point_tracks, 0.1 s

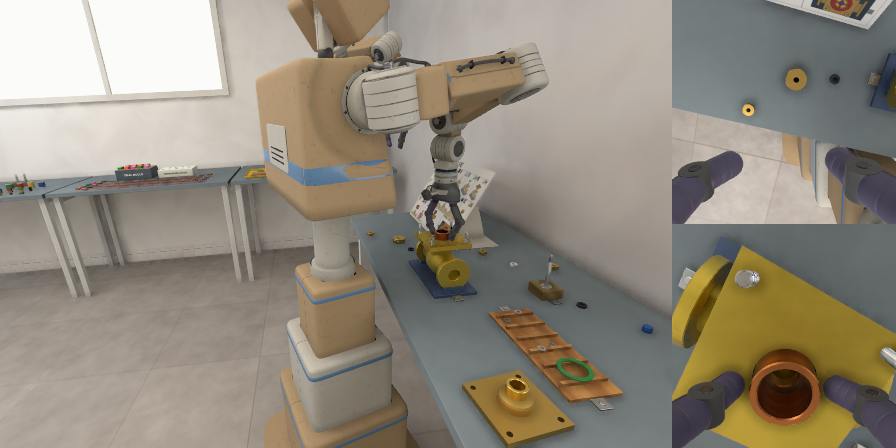R 300 24 959, 5 94 34, -55 -26 80, 48, tips 0 -32 146, 0 32 146. L 204 -279 1173, 5 94 34, 38 29 -88, 50, tips 0 33 146, 0 -33 147. Base. Camera 504, -5 -94 -34
0: (443.9, 190.1, 0.919)
1: (451.1, 234.8, 0.932)
2: (432.1, 228.2, 0.986)
3: (0.000, -0.032, 0.146)
4: (0.000, 0.032, 0.146)
10: (394.4, 105.7, 1.133)
11: (399.5, 143.3, 1.143)
12: (388.8, 141.6, 1.204)
13: (0.000, 0.033, 0.146)
14: (0.000, -0.033, 0.147)
base: (0.000, 0.000, 0.000)

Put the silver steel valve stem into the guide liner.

0: (444.0, 186.9, 0.916)
1: (451.4, 231.8, 0.929)
2: (432.1, 225.3, 0.983)
4: (0.000, 0.033, 0.146)
10: (394.4, 105.7, 1.133)
11: (399.6, 143.3, 1.143)
12: (388.8, 141.6, 1.204)
base: (0.000, 0.000, -0.001)
